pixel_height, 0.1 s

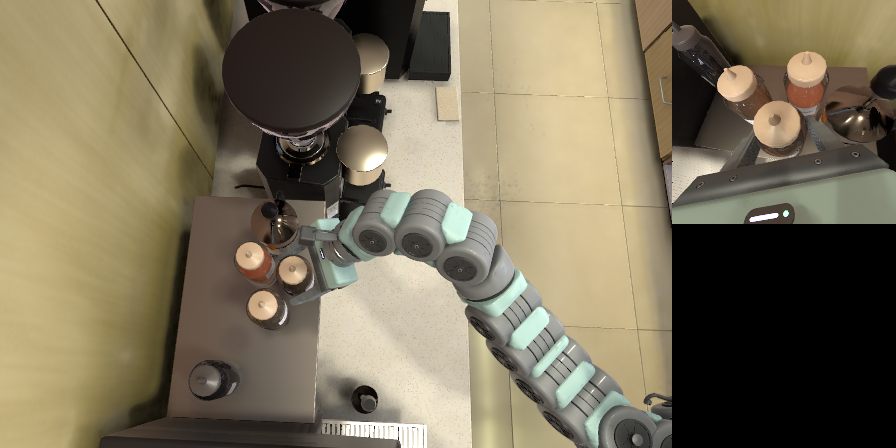R -79 887 157, -58 79 -18, -30 0 95, 73. Base. Camera 1398, 0 96 28, 100 0 0

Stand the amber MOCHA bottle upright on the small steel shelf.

R291277510500500500507 B500500500
